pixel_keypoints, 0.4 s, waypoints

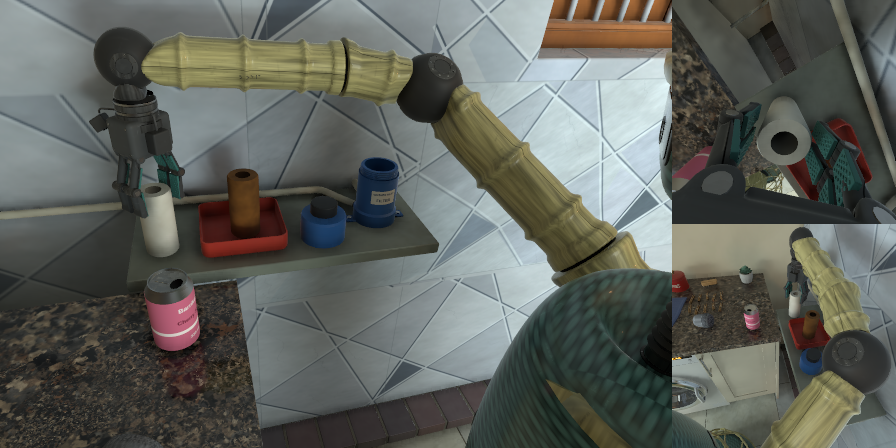R -318 -48 791, -5 84 54, 50 -45 74, 68. Base. Camera 1444, 6 -84 -54

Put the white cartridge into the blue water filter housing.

R305360501303469512332447489 B501500500
